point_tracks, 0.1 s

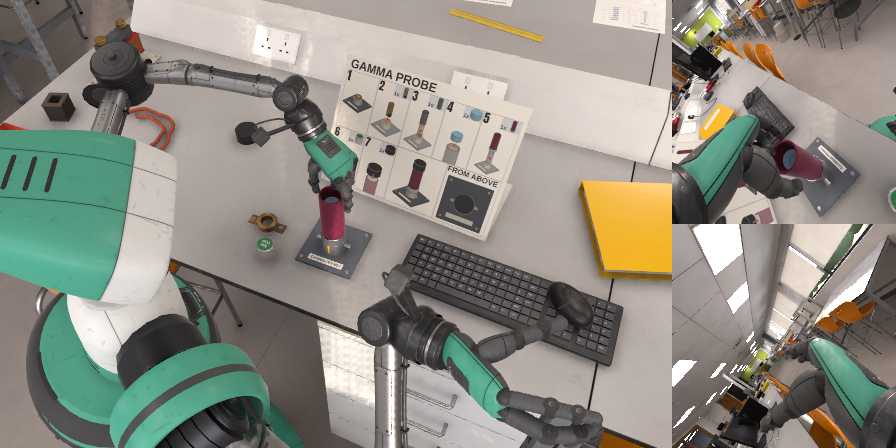R 253 156 610, 98 -15 -15, 0 71 -70, 96, tips 15 -12 123, 21 106 124, 4 106 125, -13 107 122, -28 104 102. L -9 -53 1135, 2 65 76, -76 -49 44, 46, tips 15 -5 124, 15 -88 125, 6 -44 72, -10 -41 61, -21 -39 56. Base. Camera 1019, -4 -63 -78
0: (457.8, 380.8, 0.628)
1: (556.2, 323.6, 0.651)
2: (588.0, 420.6, 0.569)
3: (0.015, -0.012, 0.123)
4: (0.021, 0.106, 0.124)
5: (0.004, 0.106, 0.125)
6: (-0.013, 0.107, 0.122)
7: (-0.028, 0.104, 0.102)
10: (328.9, 151.8, 1.044)
11: (318.4, 189.0, 1.150)
12: (343.3, 204.4, 1.121)
13: (0.015, -0.005, 0.124)
14: (0.015, -0.088, 0.125)
15: (0.006, -0.044, 0.072)
16: (-0.010, -0.041, 0.061)
17: (-0.021, -0.039, 0.056)
base: (0.000, 0.000, 0.000)

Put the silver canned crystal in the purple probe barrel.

0: (457.7, 380.9, 0.628)
1: (556.1, 323.7, 0.651)
2: (588.0, 420.7, 0.569)
10: (327.1, 144.5, 1.032)
11: (316.8, 183.8, 1.137)
12: (341.5, 198.2, 1.109)
13: (0.015, -0.007, 0.124)
14: (0.015, -0.087, 0.125)
15: (0.006, -0.043, 0.073)
16: (-0.010, -0.041, 0.063)
17: (-0.021, -0.039, 0.059)
